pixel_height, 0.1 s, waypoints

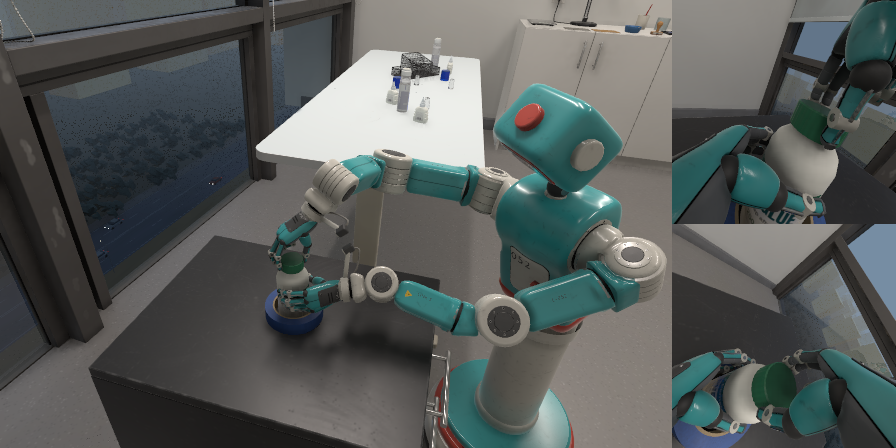R -60 463 606, 0 100 1, -94 0 -35, 35, tips 8 11 82, 16 56 83, 4 55 83, -6 26 39, -14 26 35. L -61 514 601, -77 24 58, 60 0 80, 53, tips 10 3 82, 14 -59 83, 3 -60 83, -8 -60 80, -18 -58 72. Camera 591, 2 53 85, 100 -4 0

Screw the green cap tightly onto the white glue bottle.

R291260129499603500485t506537482i498480495m500479493r500500500l500501499 L292284077500500500485t499462496i500521497m500511498r501506500l500501501
